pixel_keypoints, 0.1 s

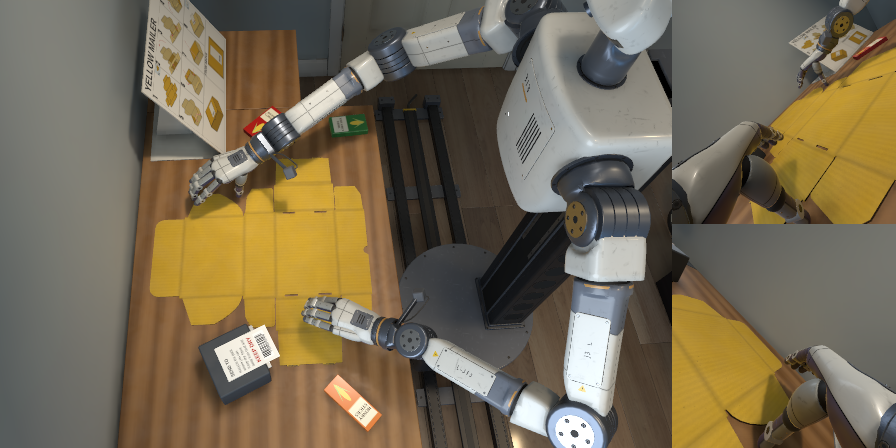R -286 -66 1403, -45 62 65, -74 15 -65, 96, tips 15 -12 123, 21 106 124, 4 107 126, -12 107 122, -28 105 102. L -8 205 1272, -47 24 85, 78 56 27, 96, tips 15 12 123, 21 -106 124, 4 -106 125, -13 -107 122, -28 -104 102. Camera 1256, 5 -47 -88

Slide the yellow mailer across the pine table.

R399409500t500500501i500500500m500499500r500500500l500500500 L522628501t500500500
